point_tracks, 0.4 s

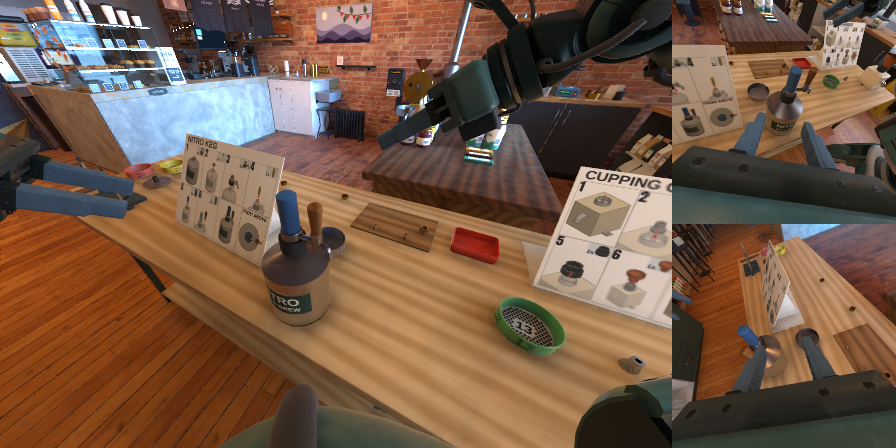R 88 -128 322, -65 18 74, 61 -46 65, 50. L -266 -34 272, 74 16 65, 49 53 -69, 50. Base. Head -8 37. Camera 471, 0 -80 -60
0: (494.8, 79.9, 0.233)
1: (385.0, 139.4, 0.299)
2: (406.2, 129.2, 0.344)
10: (-74.7, 161.7, 0.194)
11: (110.0, 209.0, 0.248)
12: (120.9, 183.5, 0.297)
base: (0.000, 0.000, 0.000)
head: (-0.138, 0.649)

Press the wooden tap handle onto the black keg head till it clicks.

done
